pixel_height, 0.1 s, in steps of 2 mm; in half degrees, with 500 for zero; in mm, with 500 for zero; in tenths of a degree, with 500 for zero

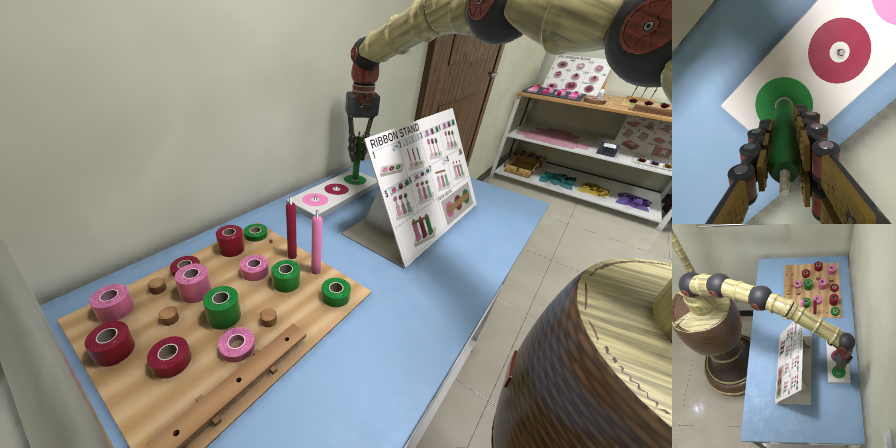R 87 368 955, 0 100 0, -99 0 -12, 19. Base. Camera 1262, 3 55 83, 100 -5 0

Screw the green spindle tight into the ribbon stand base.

R356153447500563500490 B500500500
